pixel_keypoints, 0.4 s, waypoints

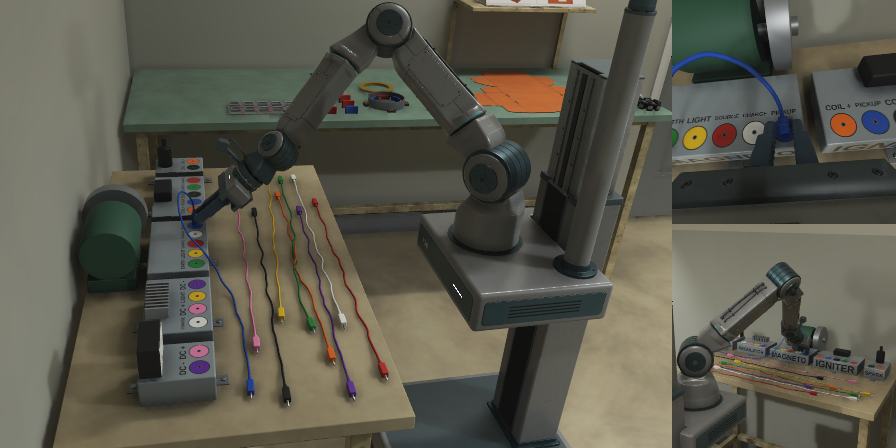R -296 -20 1487, -78 61 16, -19 -47 86, 19. Base. Camera 1580, 5 -88 -48

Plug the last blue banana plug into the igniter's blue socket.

R424375473388443477391437480 B500500500
